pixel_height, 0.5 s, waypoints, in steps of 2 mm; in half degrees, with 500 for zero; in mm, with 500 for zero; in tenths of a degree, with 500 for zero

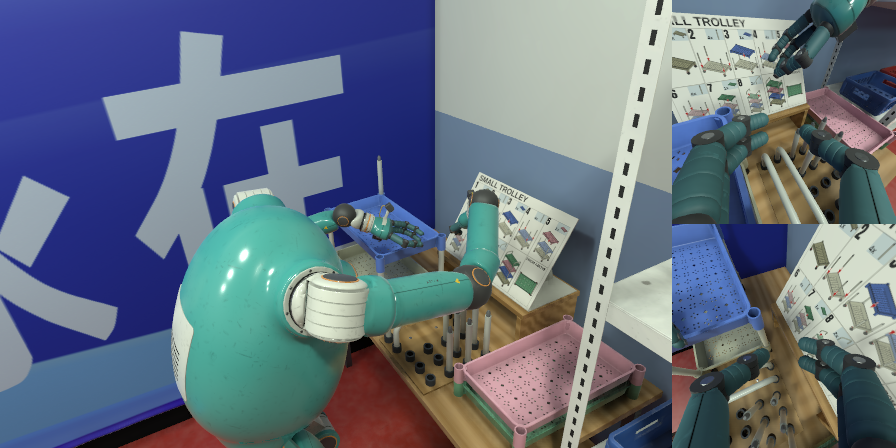R 323 737 1242, 2 73 68, 100 -5 3, 31, tips 0 -25 145, 12 24 147, -12 24 147. L 173 755 1247, 92 38 -12, -11 -3 -99, 34, tips 0 26 145, 12 -25 147, -12 -25 146. Base. Camera 1660, -5 48 88, 99 10 0

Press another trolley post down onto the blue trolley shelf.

R467230461500500500499t500500500i500500500m500500500 L427301393502527495499t500501500i500500500m500500500 B500500500
